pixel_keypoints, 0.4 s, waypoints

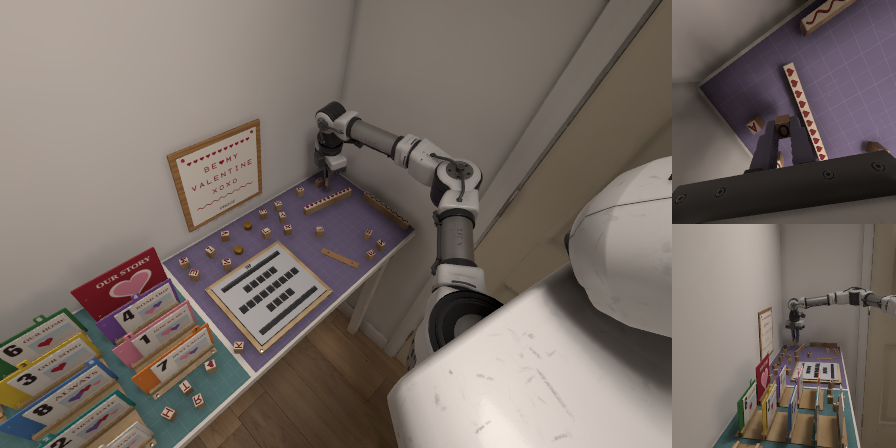R -19 -137 1054, -3 60 80, 46 72 -52, 15. Base. Camera 780, 14 -64 -75

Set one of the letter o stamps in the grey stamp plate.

R475429384476475389476482392 B500500500
